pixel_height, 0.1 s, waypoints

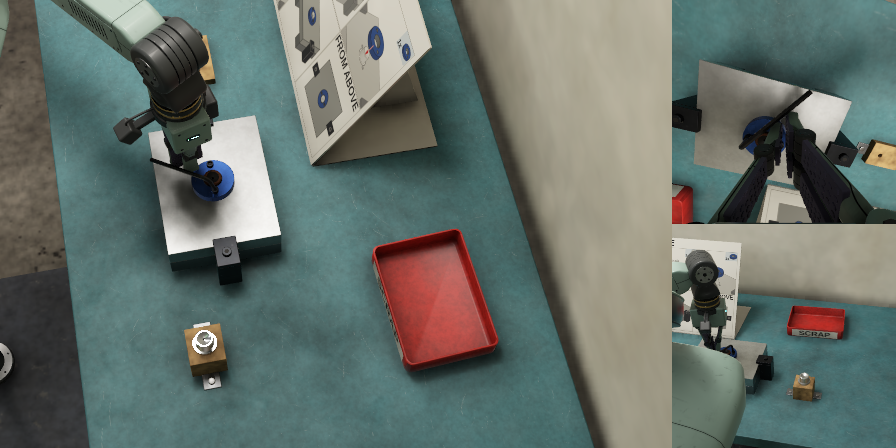R -149 1341 756, 1 100 0, -45 0 89, 3. Base. Camera 1443, 4 90 44, 100 -4 0

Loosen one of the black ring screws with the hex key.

R177176101500498501503 B501500500
